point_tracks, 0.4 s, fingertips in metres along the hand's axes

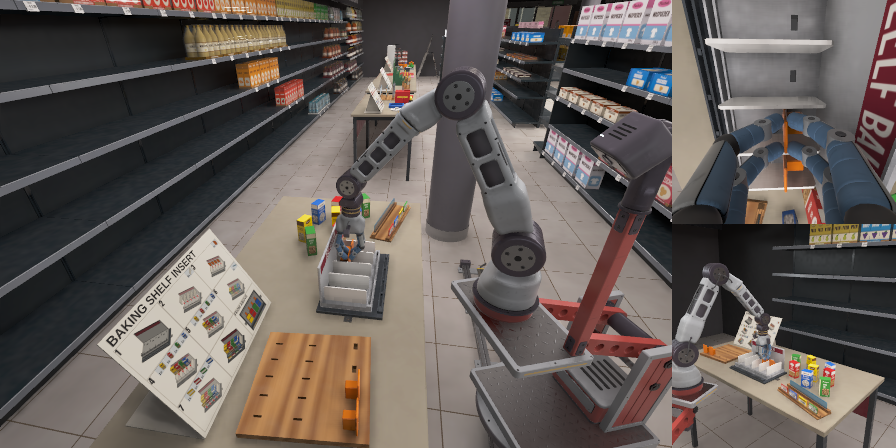R 46 95 1153, 0 86 50, -99 -9 14, 3, tips 19 -7 145, 18 11 147, -18 10 146, -18 -8 145. Base. Camera 747, -4 -87 -49
0: (349.6, 220.4, 1.093)
1: (352.0, 251.9, 1.151)
2: (345.3, 251.3, 1.155)
3 thumb: (0.019, -0.007, 0.145)
4 index: (0.018, 0.011, 0.147)
5 middle: (-0.018, 0.010, 0.146)
6 ring: (-0.018, -0.008, 0.145)
base: (0.000, 0.000, 0.000)

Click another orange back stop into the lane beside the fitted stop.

0: (352.0, 213.8, 1.047)
1: (358.3, 247.4, 1.104)
2: (343.6, 245.9, 1.111)
3 thumb: (0.019, -0.021, 0.146)
4 index: (0.018, 0.023, 0.146)
5 middle: (-0.018, 0.023, 0.146)
6 ring: (-0.018, -0.021, 0.146)
